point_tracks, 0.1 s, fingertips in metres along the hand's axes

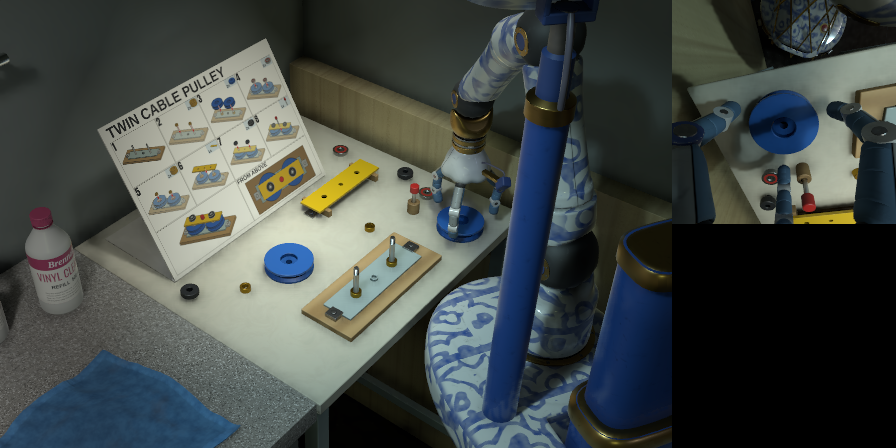R 238 -24 1763, 0 78 62, -99 11 -13, 107, tips 0 -62 147, 53 30 147, -53 31 147. Base. Camera 1130, 0 -78 -63
0: (466.1, 158.1, 1.688)
1: (493.1, 206.9, 1.771)
2: (428.0, 214.1, 1.754)
3 thumb: (0.000, -0.062, 0.147)
4 index: (0.053, 0.030, 0.147)
5 middle: (-0.053, 0.031, 0.147)
base: (0.000, 0.000, 0.000)

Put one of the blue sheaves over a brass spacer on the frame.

0: (465.6, 159.3, 1.689)
1: (492.7, 207.9, 1.773)
2: (427.5, 215.2, 1.756)
3 thumb: (0.000, -0.062, 0.146)
4 index: (0.053, 0.031, 0.147)
